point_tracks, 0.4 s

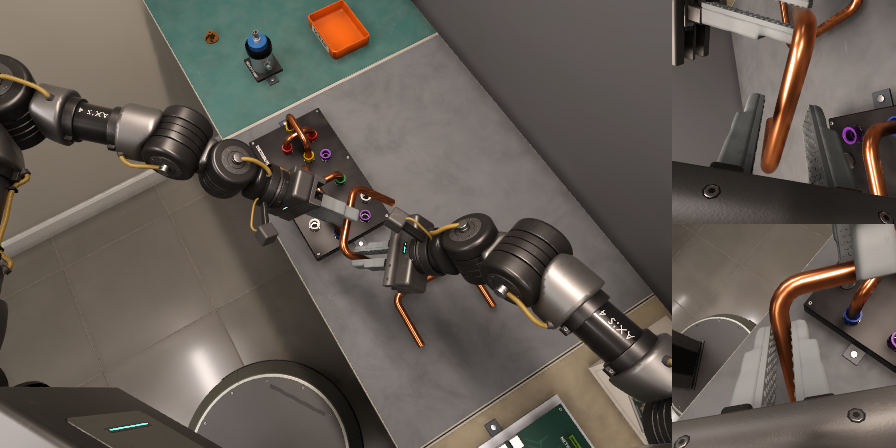R 43 55 760, -69 11 71, 19 -93 33, 13. L 15 -12 770, 84 33 43, -51 20 84, 30. Base. Camera 1745, -2 -34 -94
0: (421.2, 252.1, 0.675)
1: (359.5, 266.0, 0.755)
2: (363.0, 247.2, 0.766)
10: (280.0, 190.0, 0.718)
11: (336.3, 218.7, 0.790)
12: (351.8, 212.4, 0.749)
base: (0.000, 0.000, 0.000)

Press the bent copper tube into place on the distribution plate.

0: (421.0, 252.2, 0.674)
1: (360.0, 262.3, 0.757)
2: (362.1, 250.8, 0.763)
10: (281.3, 190.8, 0.719)
11: (341.9, 217.6, 0.779)
12: (348.2, 215.1, 0.762)
